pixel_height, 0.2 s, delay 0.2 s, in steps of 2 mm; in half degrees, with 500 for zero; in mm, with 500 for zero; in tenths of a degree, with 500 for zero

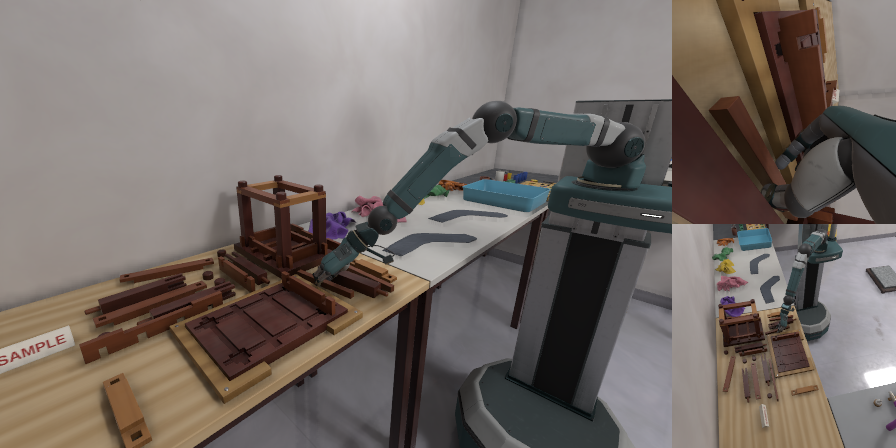R -34 448 801, -39 82 42, -73 0 -68, 11, tips 15 28 124, 15 66 126, 6 44 74. Base. Camera 1267, 0 33 94, 100 0 0

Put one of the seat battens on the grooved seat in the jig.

R323280410500500500493t500504500i500493500m500500500 B500500500
